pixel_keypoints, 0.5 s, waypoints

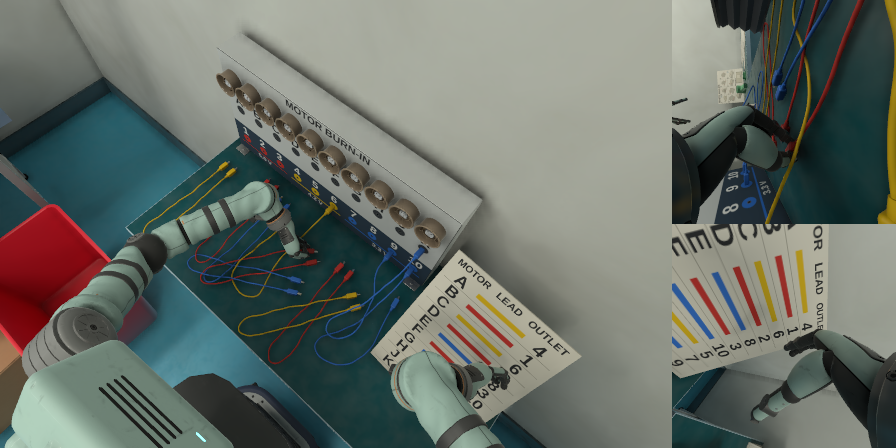R 249 305 743, 32 78 54, 79 -54 30, 81, tips 13 -10 103, 18 89 104, 3 90 105. L -78 71 1150, 53 25 81, -24 -87 43, 0, tips 10 -30 104, 17 -48 106, 5 -36 57. Base. Camera 1075, 4 -45 -89

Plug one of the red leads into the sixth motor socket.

R631697500t500500500i500500500 L441520492469533491470539494t506475489i501525487m500499496 B500500500
